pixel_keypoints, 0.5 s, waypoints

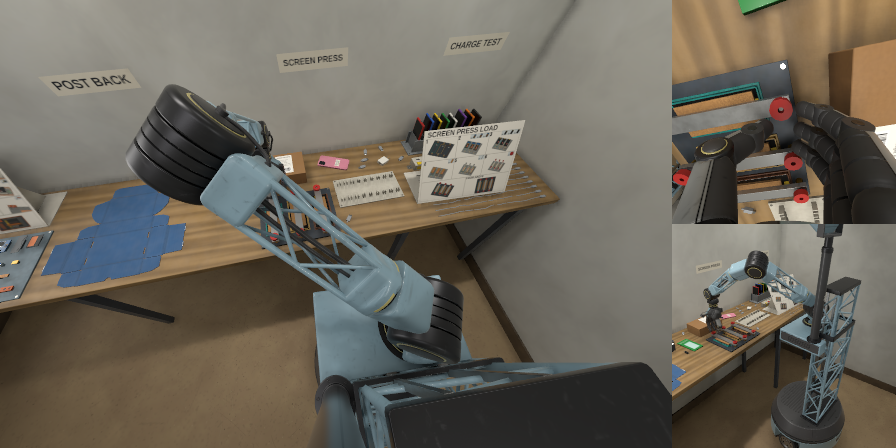R -256 -138 954, 2 53 85, 3 -85 53, 27, tips 0 -27 176, 30 23 178, 0 23 178, -30 23 178. Base. Camera 805, 0 -53 -85

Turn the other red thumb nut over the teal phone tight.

R426416483432455482435439489t500495500i500506500m500505500r500506500 B500500500
